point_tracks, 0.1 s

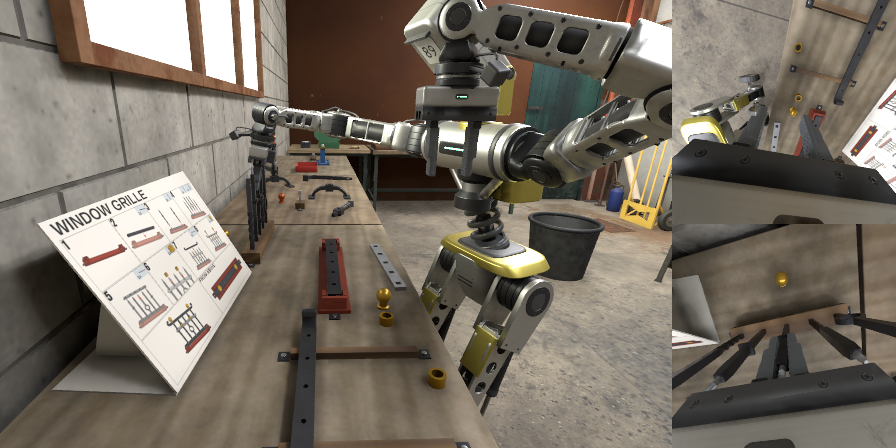R -241 -116 1089, -20 94 29, -4 -30 95, 12. L 180 -89 578, -1 96 29, -100 0 -4, 46. Base. Camera 408, 1 -95 -30
0: (260.4, 144.5, 1.054)
1: (253.7, 185.5, 1.073)
2: (255.5, 183.4, 1.104)
10: (456.0, 86.7, 0.543)
11: (427.4, 167.0, 0.577)
12: (468.2, 167.2, 0.580)
base: (0.000, 0.000, 0.000)

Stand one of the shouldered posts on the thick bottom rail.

0: (260.3, 142.4, 1.052)
1: (253.9, 183.2, 1.077)
2: (255.1, 181.8, 1.097)
